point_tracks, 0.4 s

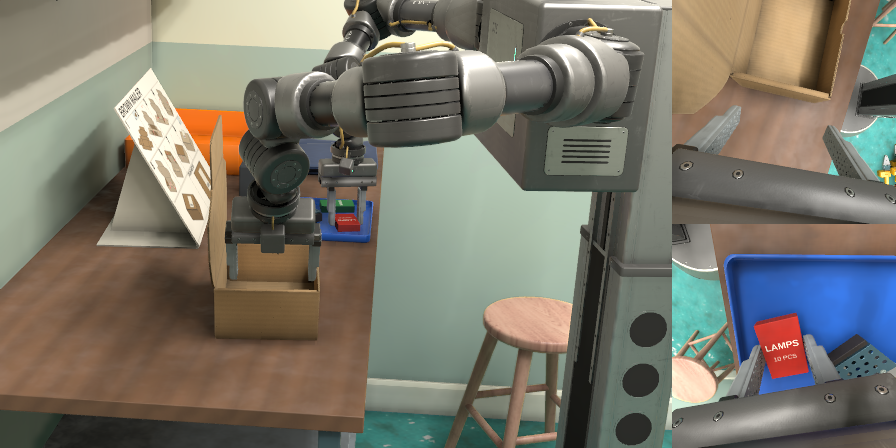R 20 -11 2032, -3 95 32, -98 3 -18, 47. L -90 65 1427, -5 72 69, 100 2 5, 100. Base. Camera 653, 4 -95 -32
0: (346.8, 160.1, 1.993)
1: (361.0, 217.0, 2.037)
2: (328.6, 217.9, 2.026)
10: (272.6, 206.8, 1.344)
11: (314.2, 269.5, 1.430)
12: (229.7, 267.9, 1.424)
base: (0.000, 0.000, 0.000)

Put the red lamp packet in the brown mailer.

0: (346.8, 160.2, 1.993)
1: (360.2, 217.1, 2.037)
2: (329.3, 217.9, 2.026)
